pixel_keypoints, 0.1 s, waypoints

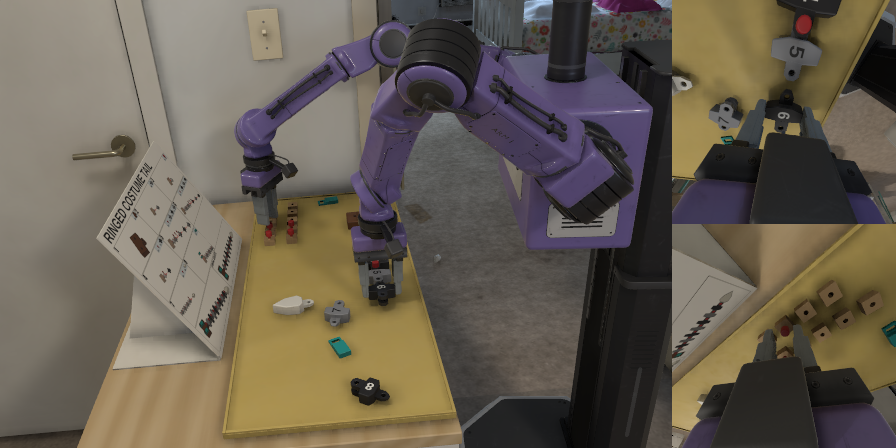R -157 -19 1437, 7 88 48, 44 -46 77, 27. L 85 118 1175, 8 88 48, 99 -10 2, 50. Base. Camera 1500, -8 -87 -48

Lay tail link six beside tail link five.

R425419502 L541517508559597507529601508 B500500501
